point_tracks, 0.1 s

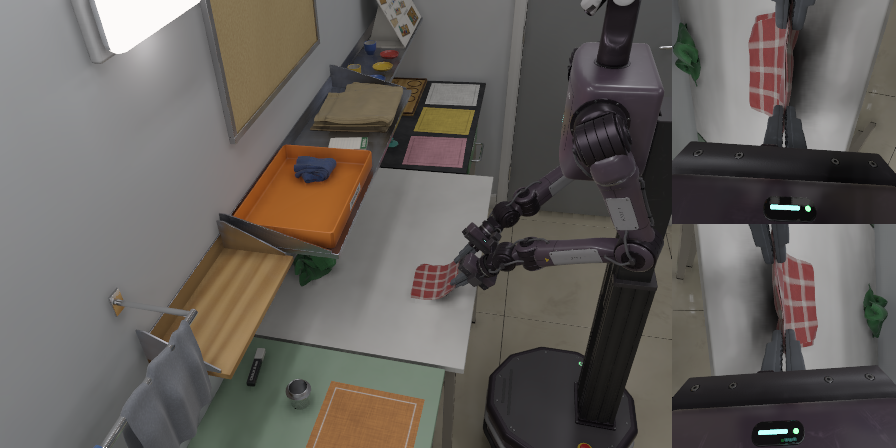R 396 119 1915, -65 71 26, -76 -62 -20, 4. L 370 182 1838, -54 43 72, 76 62 20, 3. Base. Camera 1324, -8 -80 -59
0: (484.8, 233.6, 1.884)
1: (460.7, 262.2, 1.918)
2: (455.4, 257.7, 1.913)
10: (482.6, 267.3, 1.751)
11: (457.3, 284.1, 1.840)
12: (452.0, 279.7, 1.835)
base: (0.000, 0.000, 0.000)

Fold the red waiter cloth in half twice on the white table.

0: (488.9, 237.6, 1.889)
1: (464.2, 265.6, 1.922)
2: (459.6, 261.6, 1.918)
10: (487.2, 271.5, 1.756)
11: (461.0, 287.6, 1.845)
12: (456.4, 283.7, 1.840)
